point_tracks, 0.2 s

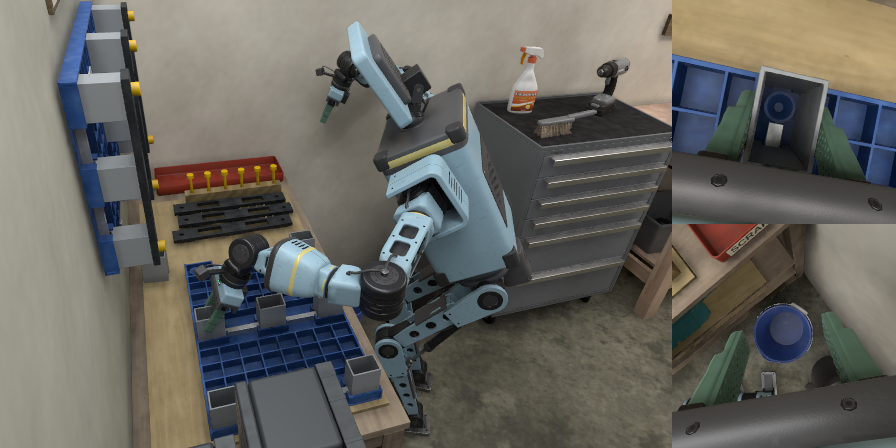R -40 -392 1913, -42 73 54, 11 -55 83, 61. L -300 223 1245, -52 78 34, -31 -55 78, 46. Base. Camera 974, 5 -83 -56
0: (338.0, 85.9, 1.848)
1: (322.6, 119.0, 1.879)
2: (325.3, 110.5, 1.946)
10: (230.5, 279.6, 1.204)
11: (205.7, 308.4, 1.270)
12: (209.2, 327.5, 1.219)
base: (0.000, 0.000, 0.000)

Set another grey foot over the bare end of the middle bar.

0: (337.9, 85.9, 1.848)
1: (322.4, 119.0, 1.879)
2: (325.2, 110.5, 1.946)
10: (230.4, 280.0, 1.204)
11: (205.3, 306.4, 1.277)
12: (209.7, 330.2, 1.214)
